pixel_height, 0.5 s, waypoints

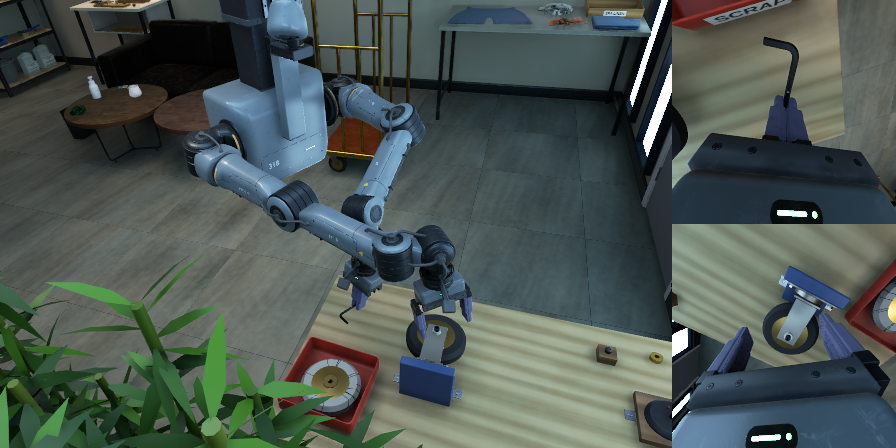R 183 808 691, 16 98 -6, -95 14 -26, 94. L -1 927 871, -14 99 -1, -66 -9 75, 5. Base. Camera 1014, -4 60 80, 100 7 0

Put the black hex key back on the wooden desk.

R443321206 L358313038506525475495 B500500500
